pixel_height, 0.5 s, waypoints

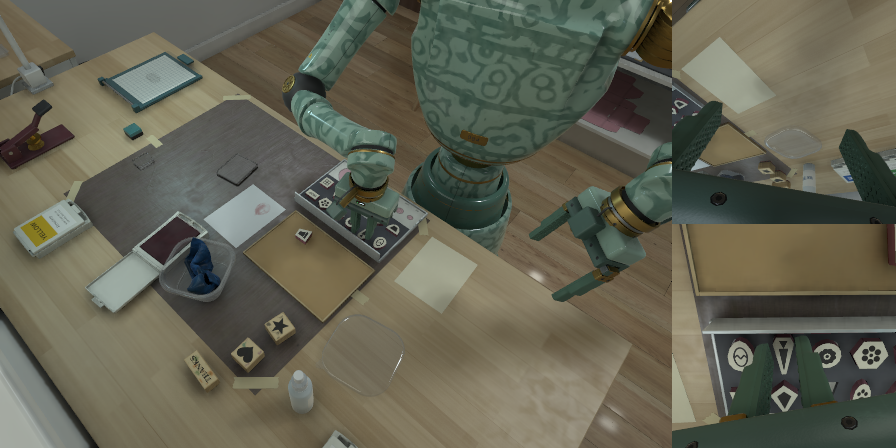R 68 718 531, 0 100 -1, -87 0 50, 20. L 344 577 366, -41 91 -2, 5 0 -100, 100. Base. Camera 753, 2 80 60, 100 -2 0

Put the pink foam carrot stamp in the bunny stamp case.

R362228037500500500480 L549262177 B500500500
